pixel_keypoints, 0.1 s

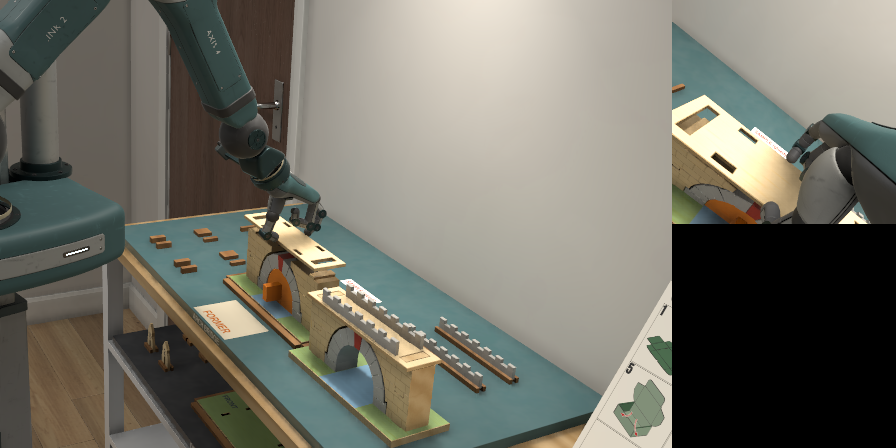R -76 25 1604, -12 89 43, 86 -13 50, 33, tips 16 14 110, 16 79 111, 6 44 63. Base. Camera 732, 7 -94 -35

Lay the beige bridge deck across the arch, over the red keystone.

R462430501445527503464523499t501507499i501495499m500500500
